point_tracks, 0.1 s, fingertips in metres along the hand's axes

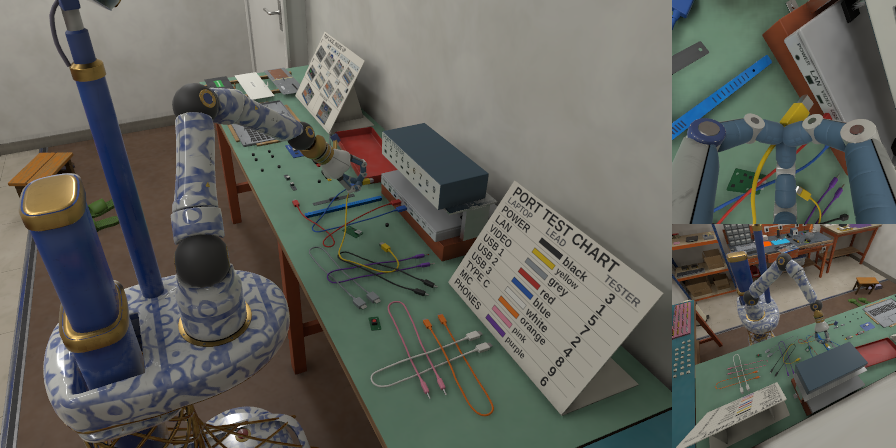R 69 -119 1587, 64 44 63, 65 13 -75, 0, tips 0 -8 133, 5 4 131, -7 6 133. Base. Camera 1722, -3 -82 -57
0: (332.1, 160.6, 1.512)
1: (356.5, 181.6, 1.595)
2: (361.2, 182.1, 1.580)
3 thumb: (0.000, -0.008, 0.133)
4 index: (0.005, 0.004, 0.131)
5 middle: (-0.007, 0.006, 0.133)
base: (0.000, 0.000, 0.000)

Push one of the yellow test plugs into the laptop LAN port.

0: (337.8, 167.5, 1.533)
1: (362.0, 186.9, 1.617)
2: (367.6, 188.0, 1.597)
3 thumb: (0.000, 0.007, 0.121)
4 index: (-0.011, -0.006, 0.116)
5 middle: (0.011, -0.007, 0.115)
